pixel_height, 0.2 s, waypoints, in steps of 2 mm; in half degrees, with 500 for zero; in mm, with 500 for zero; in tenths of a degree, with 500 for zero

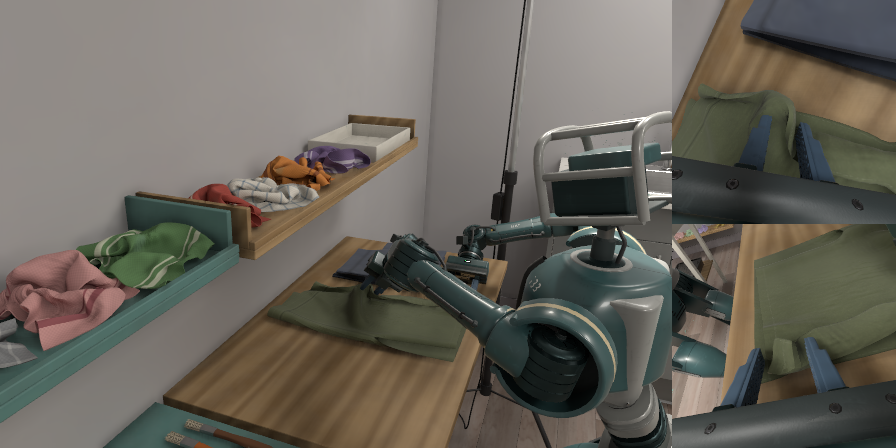R 333 679 1329, -33 53 -78, -92 0 39, 45. L 99 674 1371, -43 76 48, 85 53 -9, 28. Base. Camera 1509, 0 33 94, 100 -1 0

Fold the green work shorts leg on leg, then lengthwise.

R459291420499501500510 L372282428501499499506 B500500500
